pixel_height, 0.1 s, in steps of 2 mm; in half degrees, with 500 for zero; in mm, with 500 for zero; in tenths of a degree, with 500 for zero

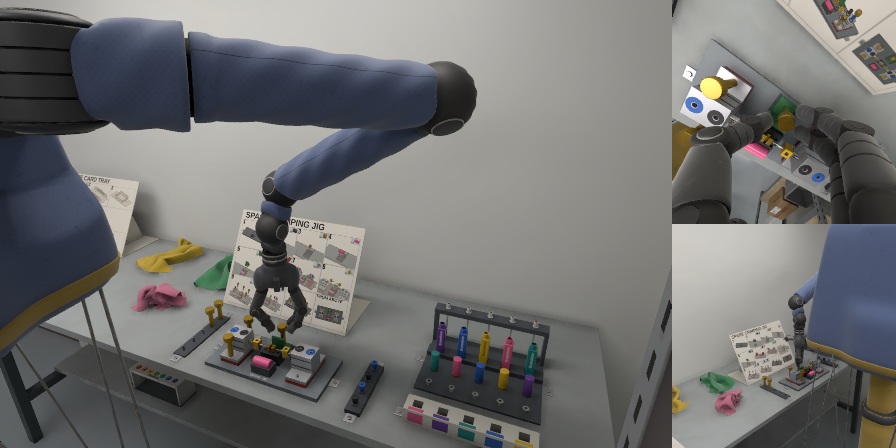R -157 654 932, 0 100 0, 99 0 14, 28, tips 0 -26 176, 15 25 178, -15 24 178. Base. Camera 1543, -1 38 92, 100 3 0

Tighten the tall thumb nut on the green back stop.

R280323444500450500501t500500500i500500500m500500500 B500500500
